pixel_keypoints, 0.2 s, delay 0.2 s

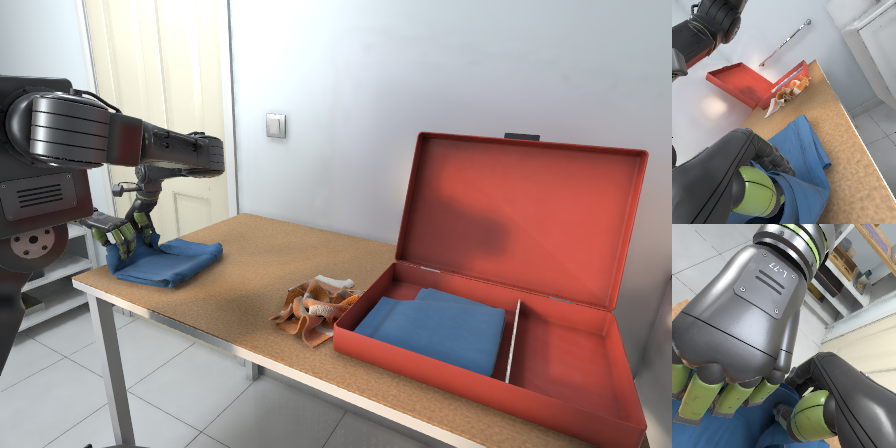R -569 51 1173, 23 94 25, -88 9 47, 0, tips 17 46 121, 21 61 126, 4 58 124, -12 55 121, -27 57 109. L -591 87 1079, 35 91 21, -91 28 32, 0, tips 14 -47 121, 21 -59 126, 4 -57 125, -13 -53 122, -27 -54 109. Base. Camera 501, 4 -94 -33

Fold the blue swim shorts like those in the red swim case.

R296467500316523493305524507t498477503i500509500m500513501r500517500l500514500 L264486500278549505293542496t501524503i499489499m500488500r500483500l499485500 B500500500
